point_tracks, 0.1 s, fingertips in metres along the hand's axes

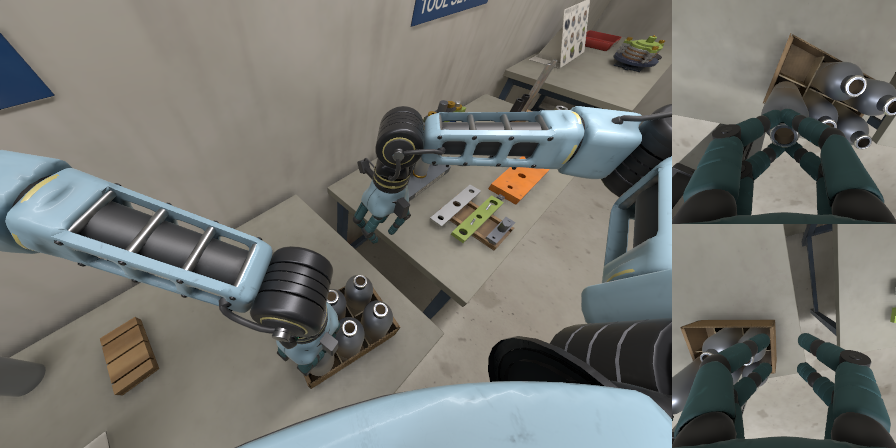R 92 8 538, -1 61 79, 87 -38 30, 28, tips 19 -22 131, 19 22 131, -19 23 131, -19 -22 131. L -39 201 417, 1 61 79, 60 -63 49, 0, tips 20 3 130, 19 -8 130, -19 -4 130, -19 7 130. Base. Camera 674, 0 -61 -79
0: (387.1, 186.8, 0.443)
1: (368.2, 231.3, 0.531)
2: (386.6, 222.6, 0.546)
3 thumb: (0.019, -0.022, 0.131)
4 index: (0.019, 0.022, 0.131)
5 middle: (-0.019, 0.023, 0.131)
6 ring: (-0.019, -0.022, 0.131)
10: (304.3, 321.2, 0.322)
11: (315.5, 337.5, 0.421)
12: (307.8, 347.9, 0.412)
13 thumb: (0.020, 0.003, 0.130)
14 index: (0.019, -0.008, 0.130)
15 middle: (-0.019, -0.004, 0.130)
16 ring: (-0.019, 0.007, 0.130)
base: (0.000, 0.000, 0.000)

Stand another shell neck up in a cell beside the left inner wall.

0: (387.0, 186.9, 0.443)
1: (368.1, 231.3, 0.531)
2: (386.6, 222.6, 0.546)
3 thumb: (0.019, -0.023, 0.131)
10: (307.0, 325.1, 0.347)
11: (317.0, 339.6, 0.447)
12: (309.7, 349.4, 0.437)
13 thumb: (0.019, -0.006, 0.126)
14 index: (0.019, 0.004, 0.124)
15 middle: (-0.019, 0.010, 0.123)
16 ring: (-0.019, -0.006, 0.124)
